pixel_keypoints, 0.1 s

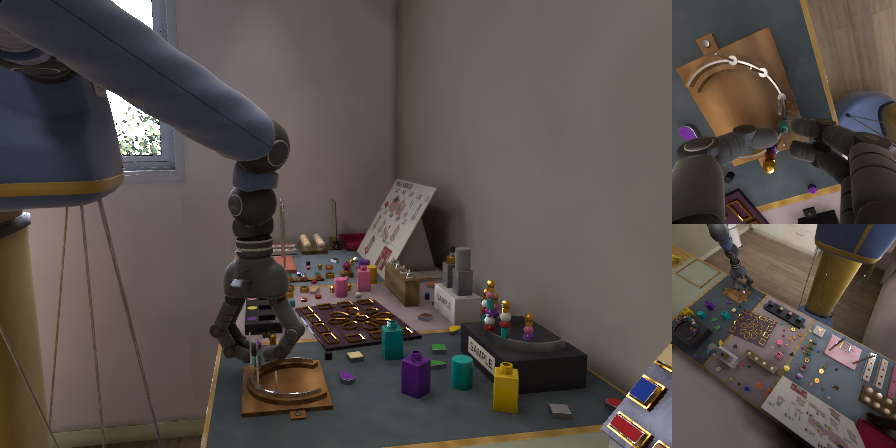R -130 226 877, 2 99 15, -96 -2 27, 14, tips 0 -19 159, 15 18 160, -15 18 160. Camera 393, -1 -99 -15

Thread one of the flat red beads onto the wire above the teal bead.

R420569495433675494412671496t500498500i500502500m500503500
